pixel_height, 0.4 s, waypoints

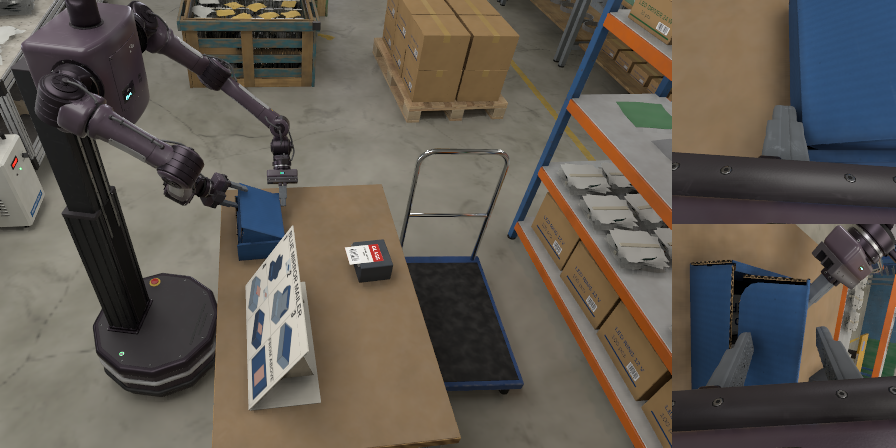R -261 1157 1312, 72 58 39, 51 -82 28, 60. L -113 1229 1372, 9 67 -74, -99 0 -11, 0. Base. Camera 1288, 5 69 72, 100 -6 0

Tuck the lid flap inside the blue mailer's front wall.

R236200115496501507501 L282202059499500500500 B499500500
